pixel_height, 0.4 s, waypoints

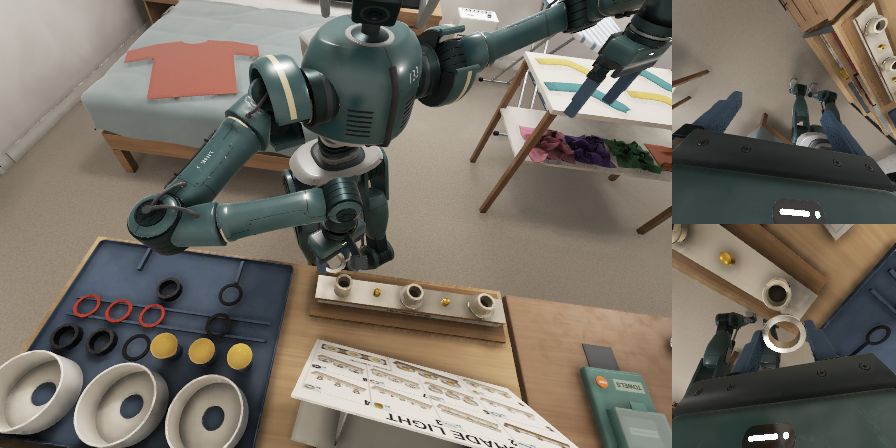R 36 619 345, -1 100 -1, -78 -1 -62, 56. L 531 335 562, 0 100 0, -89 0 -46, 110. Base. Camera 736, 5 81 58, 100 -7 0

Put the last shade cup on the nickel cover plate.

R344274113500500500490 L591102401
